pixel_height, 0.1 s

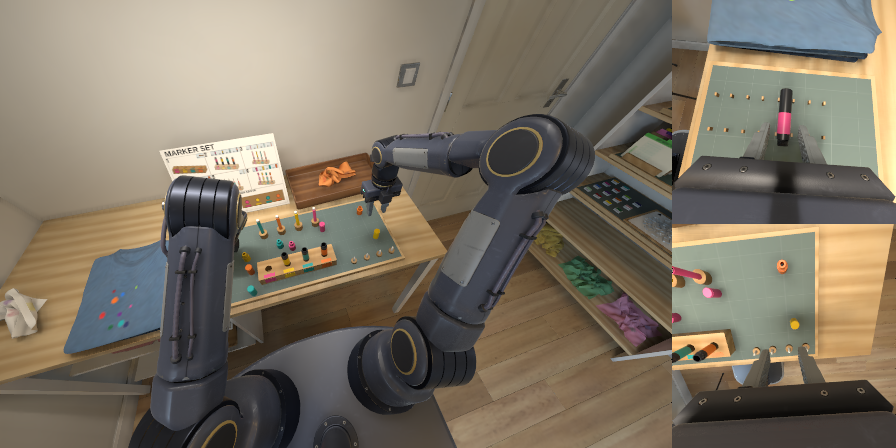R 133 557 487, 0 100 0, 96 0 28, 40. L -407 694 372, -48 87 -15, -29 0 96, 40. Base. Camera 758, 0 79 61, 100 0 0

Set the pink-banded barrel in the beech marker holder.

R375209201 L217264044500500500500 B500500500
